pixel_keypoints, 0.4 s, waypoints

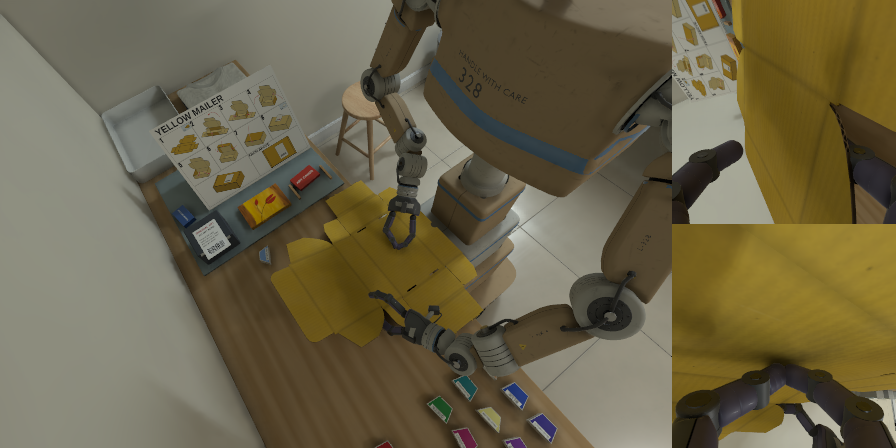R 182 63 1007, -15 97 18, 96 18 -22, 0, tips 0 -5 143, 0 5 145. L 100 211 861, -74 -27 62, 15 84 53, 62, tips 0 41 146, 0 -38 147. Base. Camera 950, -11 -47 -88

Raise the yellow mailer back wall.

R567472507556528510565531509t500510494i500484489 L595637465551616462557582484t500495500i500500500 B500500499
